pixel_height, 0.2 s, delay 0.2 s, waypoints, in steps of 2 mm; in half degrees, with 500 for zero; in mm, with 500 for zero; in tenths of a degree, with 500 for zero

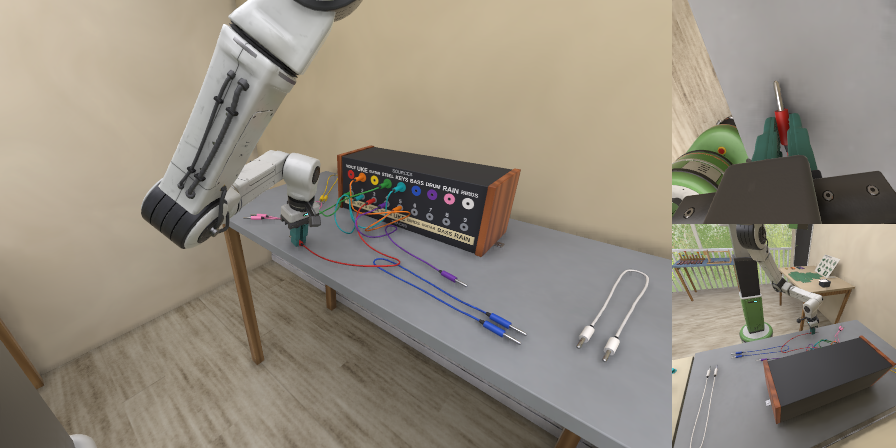R -124 433 775, -16 97 20, 77 0 63, 13. Base. Camera 1289, -2 45 90, 100 3 0

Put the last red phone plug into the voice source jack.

R297237430500500501487 B500500500
